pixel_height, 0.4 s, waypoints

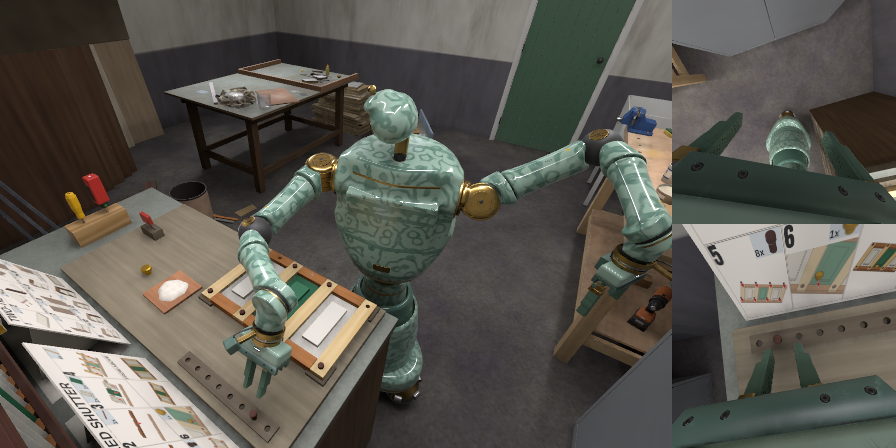R -167 724 364, -24 89 -39, -84 1 54, 28. L 629 610 512, 0 100 0, -91 0 -42, 110. Base. Camera 827, 1 61 80, 100 -1 0

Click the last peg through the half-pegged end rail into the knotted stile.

R249403090498504502500 L599300217500500500500 B500500500
